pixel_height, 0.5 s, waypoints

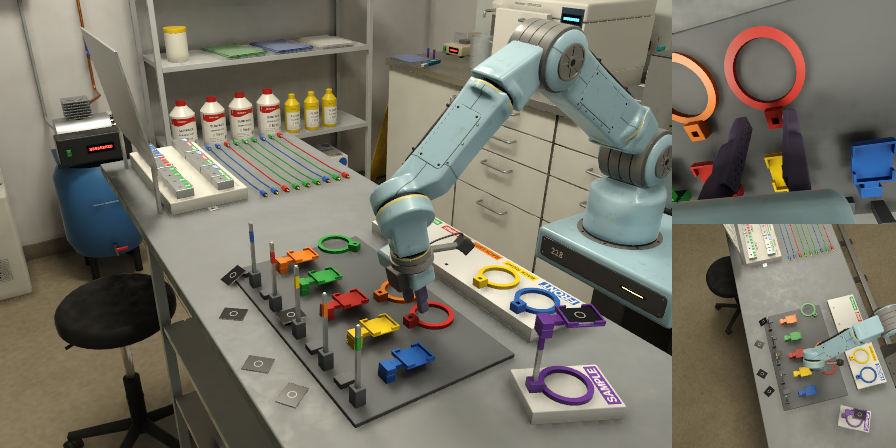R 136 556 832, 21 97 13, 50 0 -87, 30. Base. Camera 612, 0 44 90, 100 1 0

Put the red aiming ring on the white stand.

R413307051500500500500 B500500500
